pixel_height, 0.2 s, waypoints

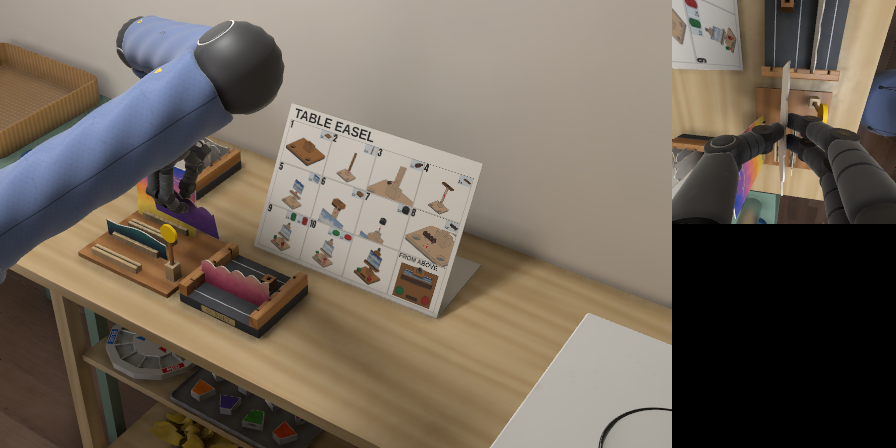R -298 1104 1599, 1 99 12, -56 10 -82, 0, tips 0 -11 176, 15 9 178, -15 9 178. Base. Camera 1269, 0 59 81, 100 0 0

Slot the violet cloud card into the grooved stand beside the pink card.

R199208163494500506500t500505497i500495498m500495498 B500500500
